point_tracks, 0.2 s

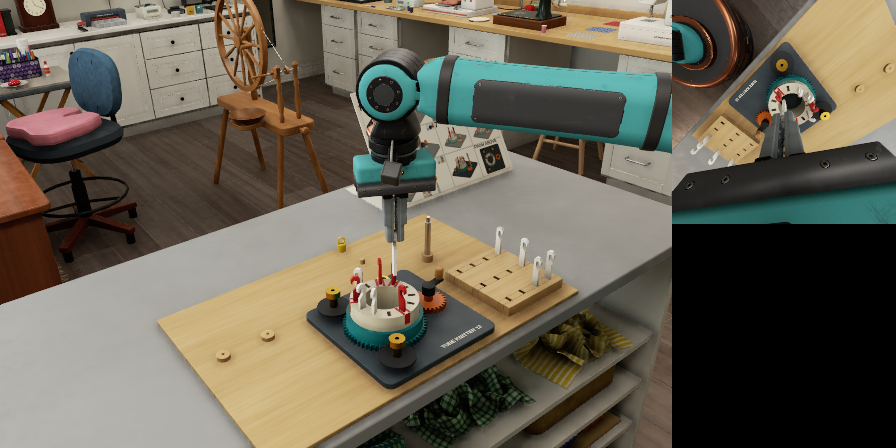R 88 13 928, 5 88 47, -99 10 -8, 4. Camera 674, -5 -88 -46
0: (392.8, 156.7, 0.872)
1: (401.4, 230.6, 0.929)
2: (385.6, 232.2, 0.927)

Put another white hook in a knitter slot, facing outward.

0: (386.5, 183.7, 0.887)
1: (393.8, 255.2, 0.943)
2: (380.7, 256.4, 0.942)
